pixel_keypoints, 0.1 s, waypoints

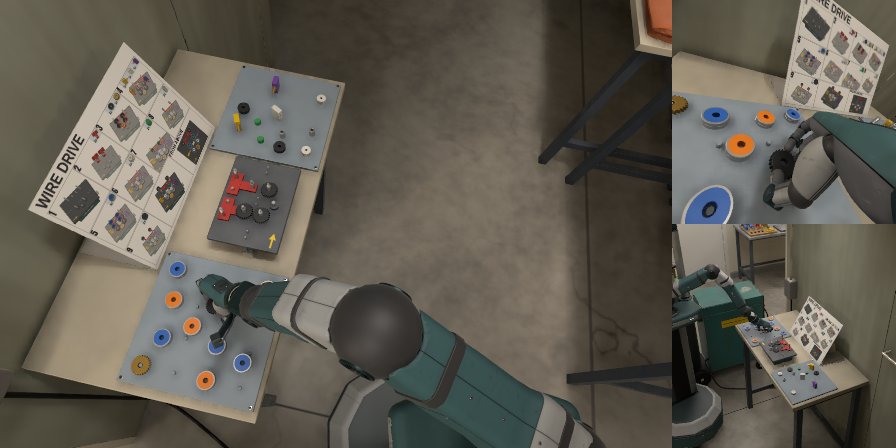R -276 186 942, -27 54 79, -64 -72 27, 20, tips 17 22 107, 17 70 108, 6 43 67. Base. Camera 1827, 5 -39 -92

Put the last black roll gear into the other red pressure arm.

R391531489389578492383560491t499502499i501496498m500501498 B499500500
